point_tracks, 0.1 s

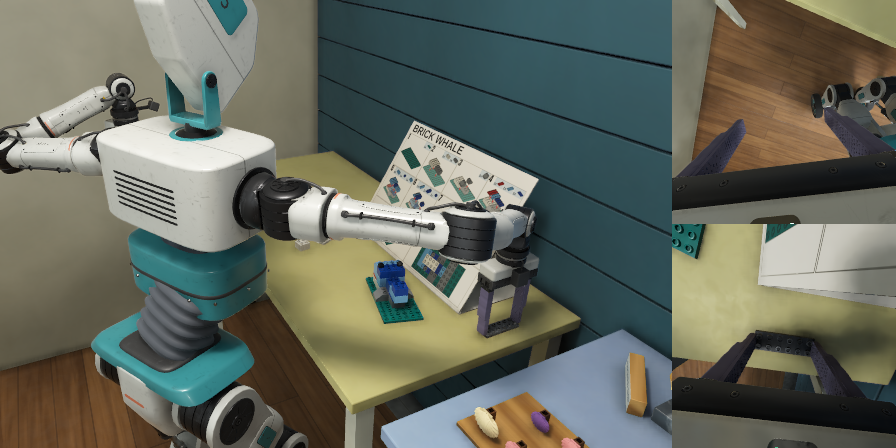R 372 224 1270, -1 89 45, 89 -20 42, 88. L -549 -117 1528, -1 89 45, 82 27 -50, 128. Base. Camera 1569, 1 -89 -45
0: (506.3, 276.5, 1.216)
1: (479.8, 327.8, 1.247)
2: (516.2, 314.9, 1.292)
10: (127.9, 138.2, 1.474)
11: (152.4, 186.5, 1.491)
12: (117.9, 174.2, 1.565)
base: (0.000, 0.000, 0.000)

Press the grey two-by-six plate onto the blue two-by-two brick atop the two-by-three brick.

0: (505.0, 271.2, 1.207)
1: (480.0, 322.2, 1.242)
2: (513.7, 310.9, 1.281)
10: (128.2, 138.1, 1.474)
11: (152.6, 186.4, 1.491)
12: (118.1, 174.1, 1.565)
